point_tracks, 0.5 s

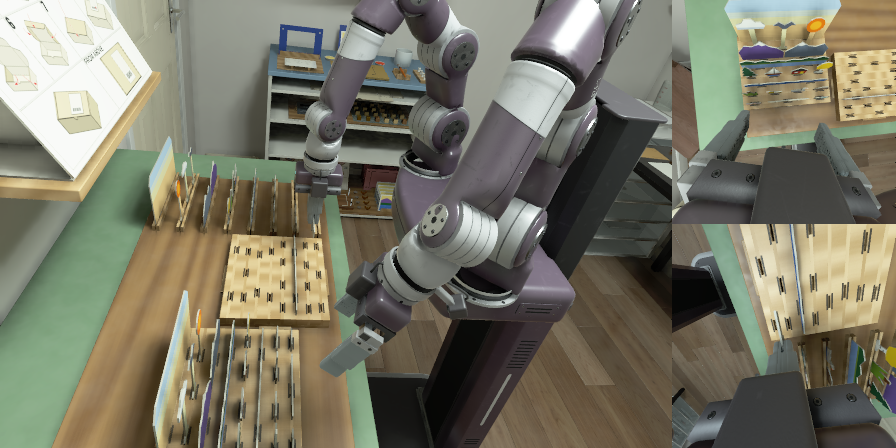R -50 -17 996, -14 80 59, -99 -6 -15, 1. L 6 148 610, -56 63 54, 17 -55 81, 94. Base. Camera 675, 13 -81 -58
0: (318.5, 167.6, 0.925)
1: (317.1, 215.4, 0.997)
2: (307.4, 214.8, 0.994)
10: (396.1, 283.5, 0.545)
11: (346.2, 303.3, 0.656)
12: (332.2, 367.4, 0.563)
base: (0.000, 0.000, 0.000)

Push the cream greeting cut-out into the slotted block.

0: (327.1, 202.5, 0.859)
1: (324.8, 251.4, 0.930)
2: (315.1, 250.9, 0.927)
10: (396.3, 283.8, 0.544)
11: (346.3, 303.5, 0.656)
12: (332.2, 367.7, 0.563)
